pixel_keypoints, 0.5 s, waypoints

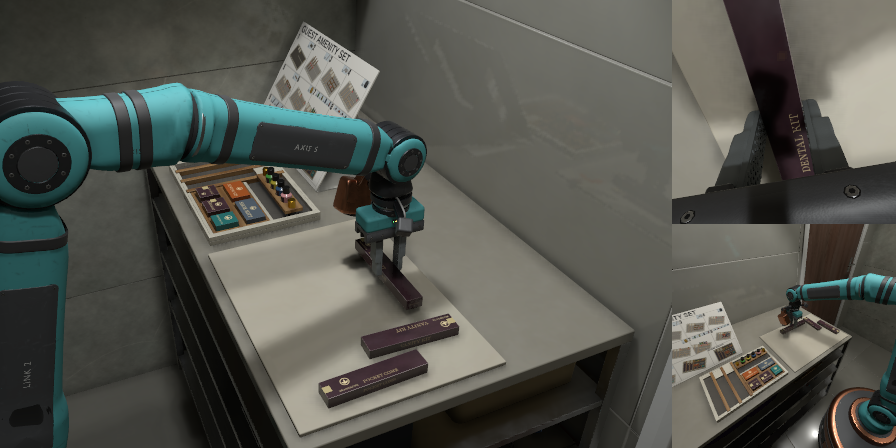R 92 73 1191, -1 85 53, -91 21 -35, 30. Camera 744, 1 -85 -53

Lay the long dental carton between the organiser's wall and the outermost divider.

R519403527530488521506492530
